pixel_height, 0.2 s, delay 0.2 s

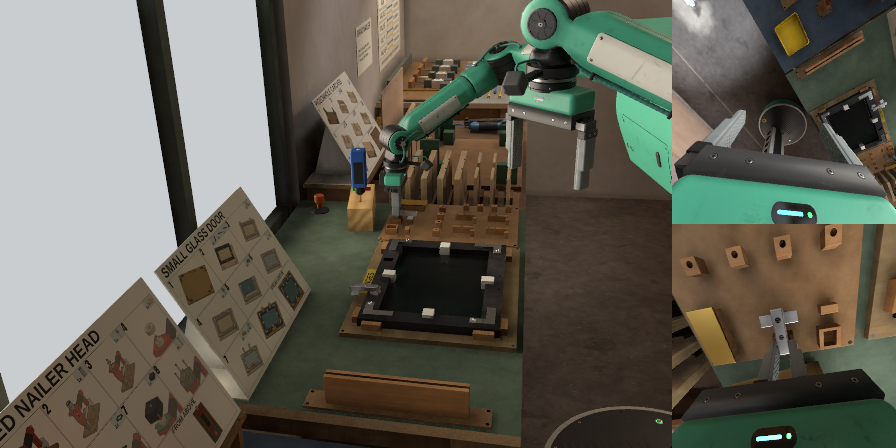R 127 788 1849, 0 100 0, -24 0 -97, 15. L 280 355 950, 1 100 0, -56 0 83, 110. Base. Camera 821, -2 41 91, 100 6 0

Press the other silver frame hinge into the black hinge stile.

R395199068500532500485 L546168466 B500500500
